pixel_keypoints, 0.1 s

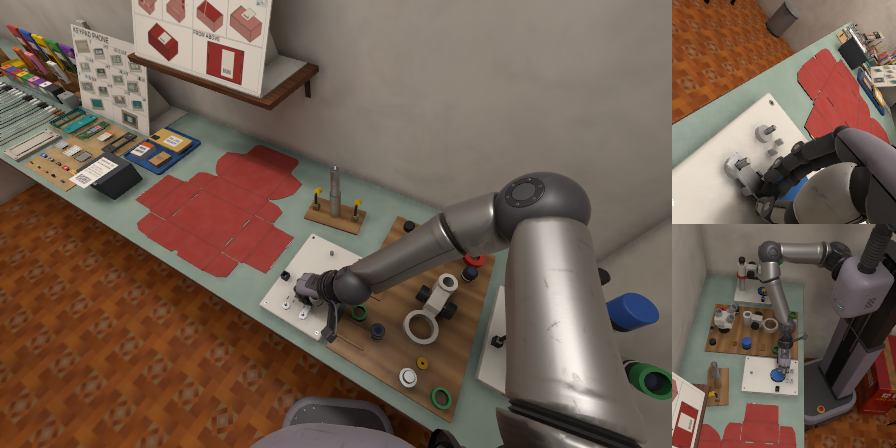R -60 181 664, 0 59 81, -87 -40 29, 9, tips 12 29 104, 20 50 105, 6 50 105, -8 36 47. Base. Camera 683, 0 -59 -81

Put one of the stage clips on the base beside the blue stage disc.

R469581501478617503471611499t501510497i499494498m500494498r500500500
